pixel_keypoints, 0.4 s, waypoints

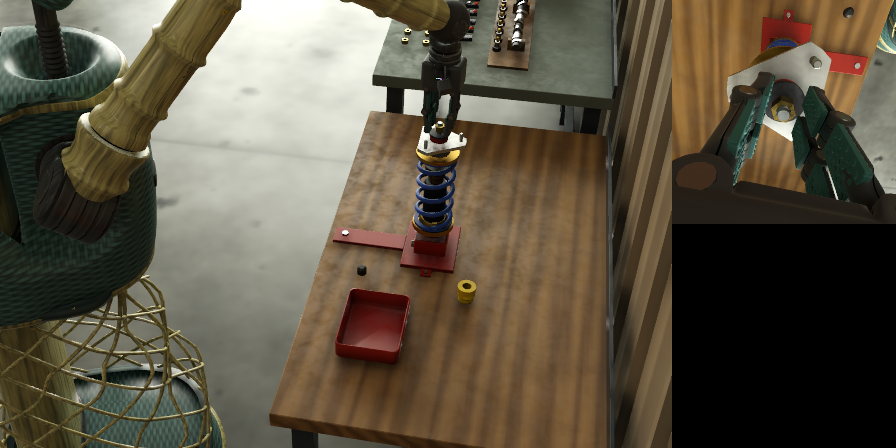R 216 -212 2090, 0 78 62, -94 -22 28, 29. Base. Camera 1490, 0 -78 -63

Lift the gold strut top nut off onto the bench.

R606271500607348502598345498 B500500500
